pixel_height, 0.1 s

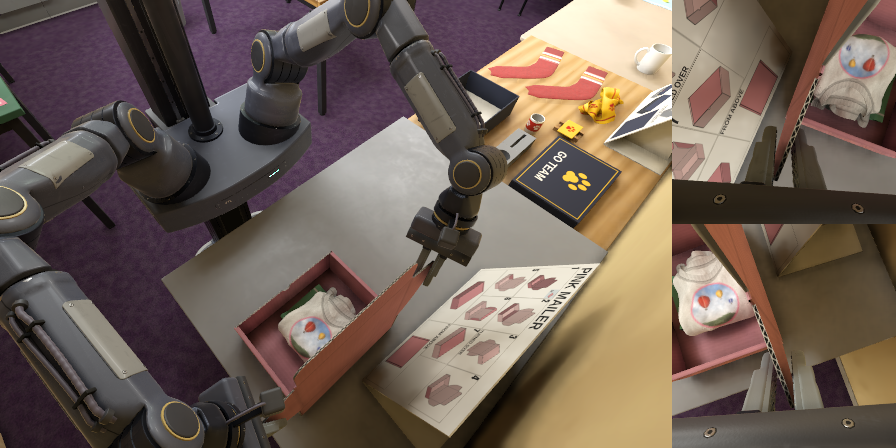R -81 602 50, 37 91 20, 46 0 -89, 13. L 172 602 283, -22 91 -36, -85 0 52, 13. Base. Camera 832, 1 83 55, 100 -2 0

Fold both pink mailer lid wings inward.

R272415231500509500500 L420273231499491499499 B500500500
